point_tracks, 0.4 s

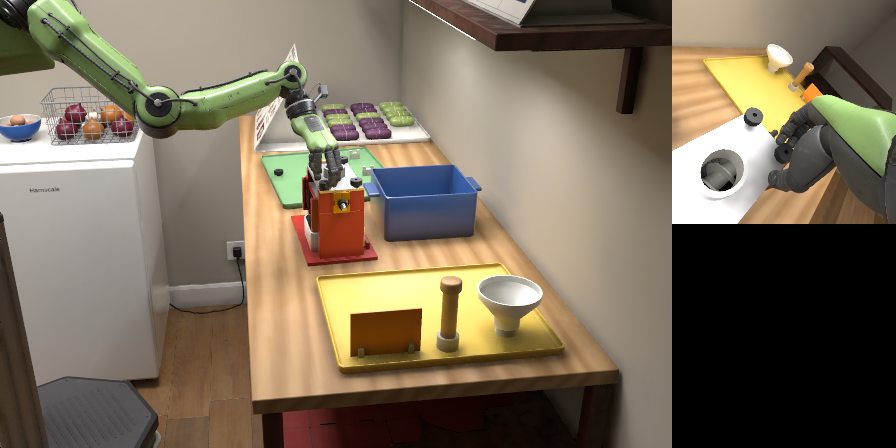R -26 -99 1628, 1 91 42, 54 35 -77, 37, tips 15 22 124, 24 72 125, 7 77 126, -10 40 66. Base. Camera 763, -1 -91 -40
0: (321.7, 123.7, 1.578)
1: (316.1, 173.3, 1.650)
2: (330.0, 181.3, 1.606)
3: (0.015, 0.022, 0.124)
4: (0.024, 0.072, 0.125)
5: (0.007, 0.077, 0.126)
6: (-0.010, 0.040, 0.066)
base: (0.000, 0.000, 0.000)

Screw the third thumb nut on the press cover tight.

0: (317.2, 124.5, 1.572)
1: (310.5, 175.3, 1.639)
2: (323.0, 182.5, 1.598)
4: (0.023, 0.071, 0.125)
5: (0.005, 0.068, 0.125)
6: (-0.010, 0.041, 0.066)
